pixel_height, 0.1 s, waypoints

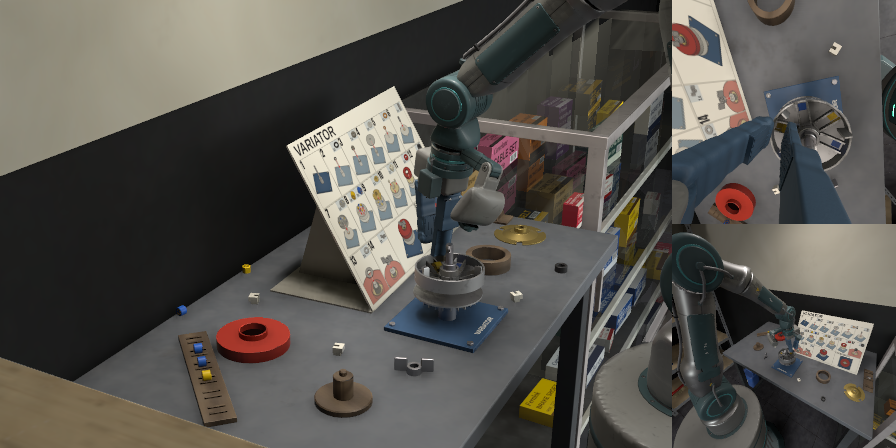R 154 600 1380, -8 99 12, 52 14 -84, 15. Base. Camera 719, 0 38 93, 100 1 0

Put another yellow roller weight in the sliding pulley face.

R426230149500500499500 B500500500
